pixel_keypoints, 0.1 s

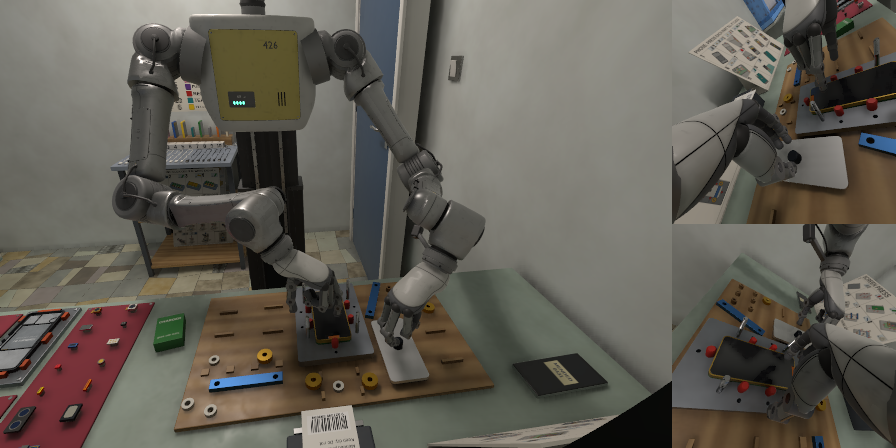R -43 177 696, 1 89 45, 98 8 -18, 52, tips 11 4 134, 16 97 136, 7 47 80, -11 43 71. L 126 211 651, -3 90 43, 78 -25 57, 29, tips 15 -28 134, 25 -73 135, 7 -73 135, -11 -44 72. Base. Camera 544, 1 -89 -45

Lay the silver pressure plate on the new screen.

R466563478453628489487642470t499500500i500500500m500500500r500500500 L570583500572649503553667497t500500500i500500500m500500500r500500499 B500500500
